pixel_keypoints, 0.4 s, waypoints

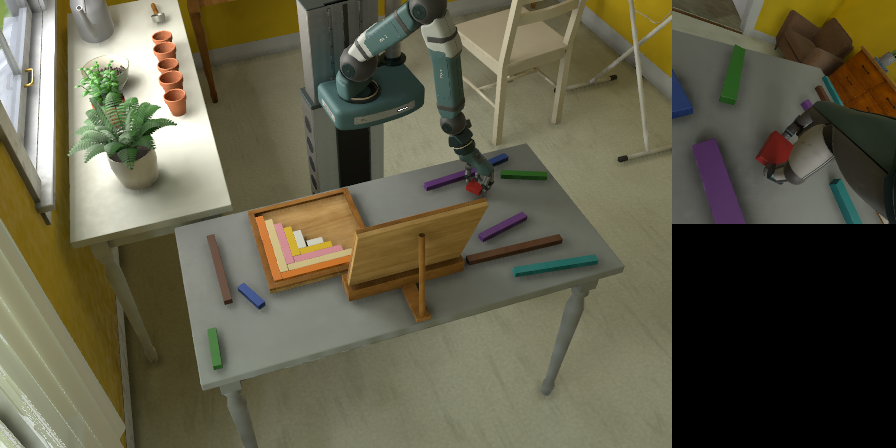R 441 -123 2063, 0 63 78, 78 49 -40, 28, tips 15 17 124, 15 74 125, 7 44 68. Base. Camera 2216, -5 -69 -72

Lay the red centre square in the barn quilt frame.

R625408474621432482626445483t501513498i501487498m500500496 B500500500
